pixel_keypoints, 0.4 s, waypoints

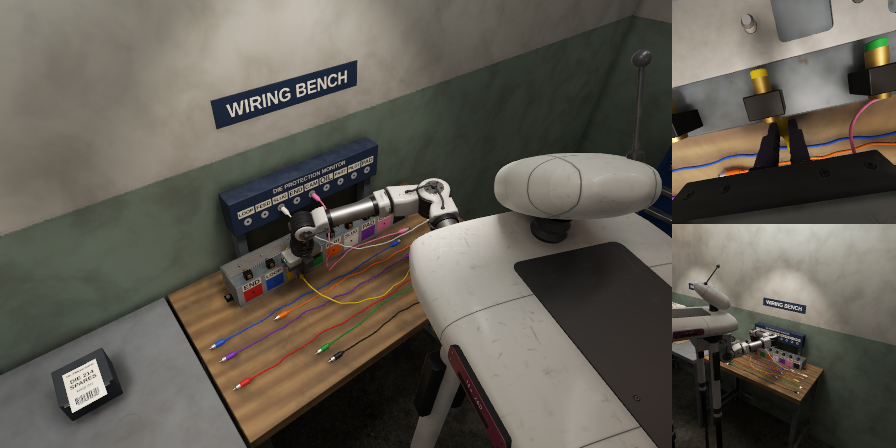R -112 152 1301, -10 66 75, 80 -39 45, 13. Base. Camera 1872, -1 -76 -65

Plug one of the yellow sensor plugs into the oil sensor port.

R465536499458576497469567501 B500500500
